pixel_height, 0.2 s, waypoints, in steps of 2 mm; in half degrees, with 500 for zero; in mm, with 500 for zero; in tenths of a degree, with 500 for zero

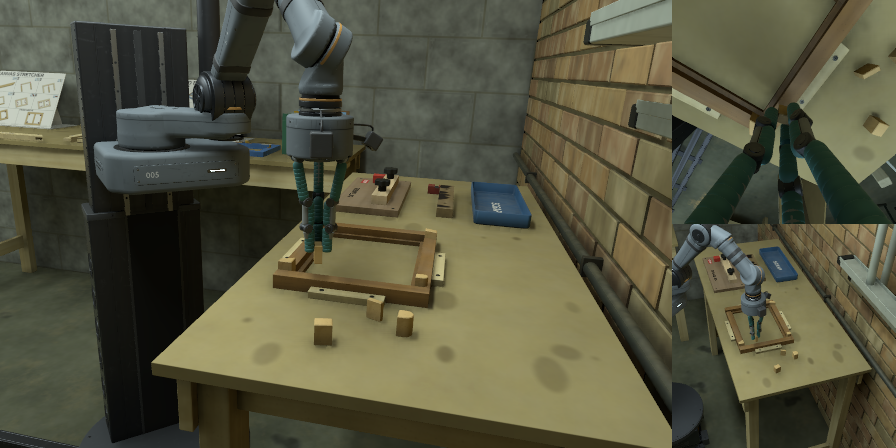R -18 267 777, 1 100 -2, 90 -2 -44, 15. Base. Camera 1208, 1 29 96, 100 -4 0

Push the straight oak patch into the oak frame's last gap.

R318228471501464501485 B500500500
